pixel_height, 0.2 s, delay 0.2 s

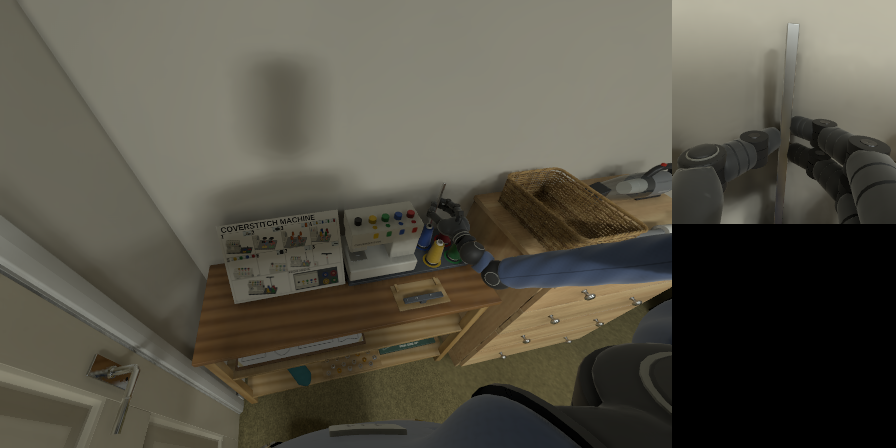R 412 679 776, -13 6 99, 99 -1 13, 5, tips 0 -14 177, 15 14 177, -15 13 178. Base. Camera 876, 0 71 70, 100 1 0

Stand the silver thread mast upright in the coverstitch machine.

R437204197500500500506t500496500i500502500m500502500 B500500500
